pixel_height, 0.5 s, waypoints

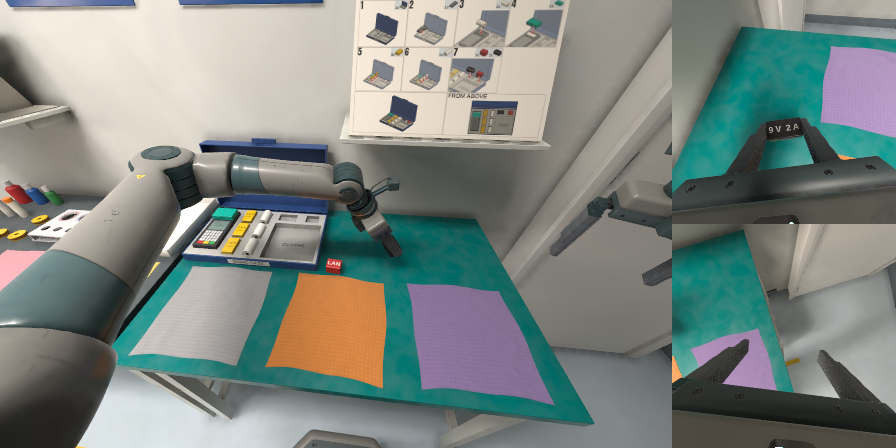R 512 340 287, 9 99 14, 86 0 -52, 128. L 159 466 463, 53 84 13, 25 0 -97, 61. Base. Head 6 40. Camera 549, 0 65 76, 100 0 0

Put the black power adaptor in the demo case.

R601261209500500500500 L340233090500431500490 B500500500 E500499
